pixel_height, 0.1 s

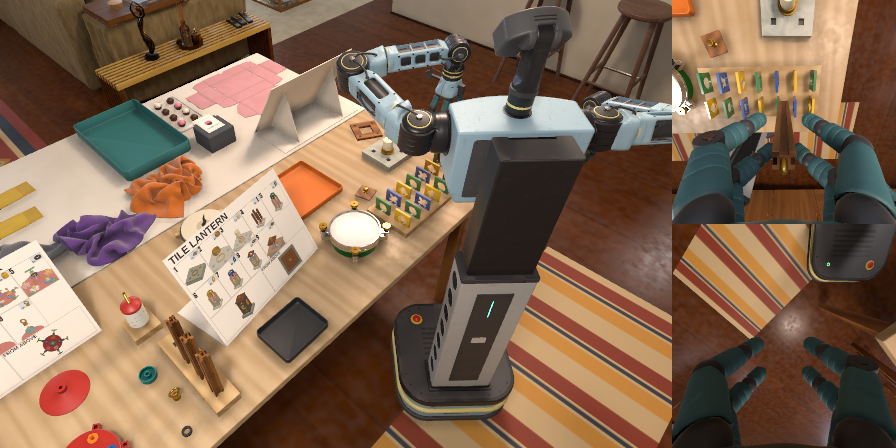R 811 1049 1304, 0 100 1, -100 0 -4, 40, tips 19 -28 131, 19 28 131, -19 28 131, -19 -28 131. L 338 860 1295, 0 100 0, 72 0 70, 36, tips 19 26 131, 19 -26 131, -19 -16 130, -19 15 130. Base. Camera 1157, -1 72 69, 100 1 0

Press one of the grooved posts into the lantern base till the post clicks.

R571158109500500500499t500500500i500501500m500500500r500499500 L444114297500500500500t500500500i500500500m500516493r500484493 B500500500
